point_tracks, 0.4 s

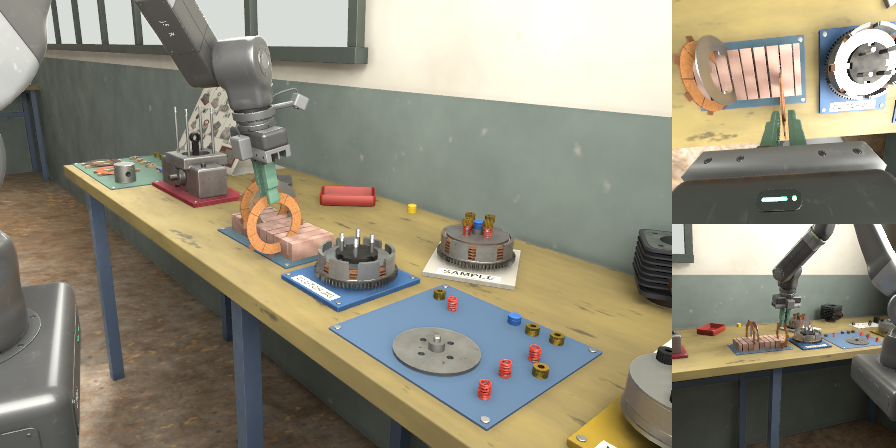R -116 -50 932, 13 91 41, 62 25 -74, 11. Base. Camera 360, 2 -95 -31
0: (255.6, 126.4, 0.884)
1: (263.7, 192.2, 0.944)
2: (273.2, 195.9, 0.921)
base: (0.000, 0.000, 0.000)

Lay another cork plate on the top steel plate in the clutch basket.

0: (282.9, 122.0, 0.914)
1: (271.5, 189.2, 0.953)
2: (281.1, 192.9, 0.930)
